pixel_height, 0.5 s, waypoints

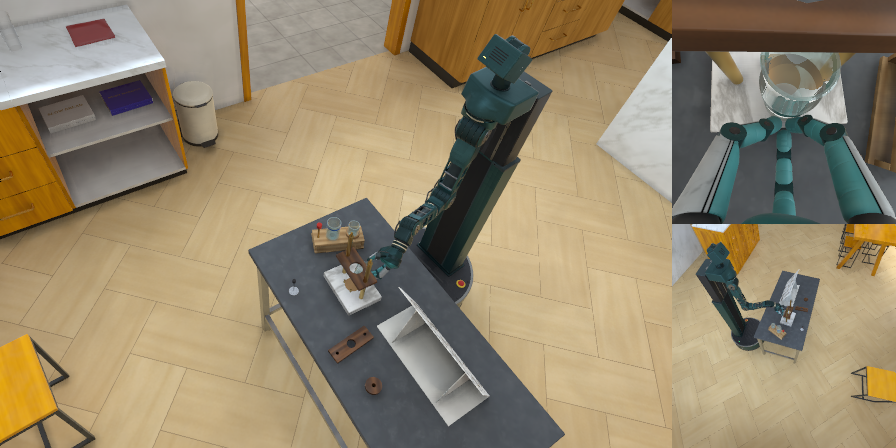R 277 1582 974, -56 81 -18, -2 20 98, 6, tips 0 -12 152, 10 6 151, -9 5 152. Base. Camera 1640, 7 79 61, 100 -9 0

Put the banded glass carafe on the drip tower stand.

R363276057500500500502t500499500i501501501m499501500
